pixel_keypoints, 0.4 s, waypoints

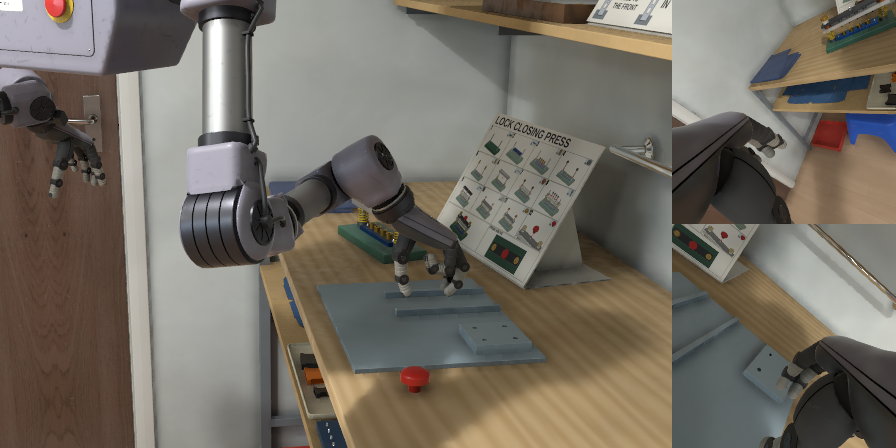R 139 95 1438, -1 96 26, 97 -5 23, 50, tips 15 14 124, 23 79 125, 5 80 125, -11 40 66, -27 38 59. L -491 -73 1779, -1 96 27, -48 23 -84, 96, tips 15 12 123, 26 -105 124, 5 -106 125, -16 -106 122, -40 -102 103. Base. Camera 589, 1 -96 -27

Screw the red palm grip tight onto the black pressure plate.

R580570418555697415598685425t500500500i500500500m500500499r500500500l500500500 L238348500219450500263433500t500500500 B500500500
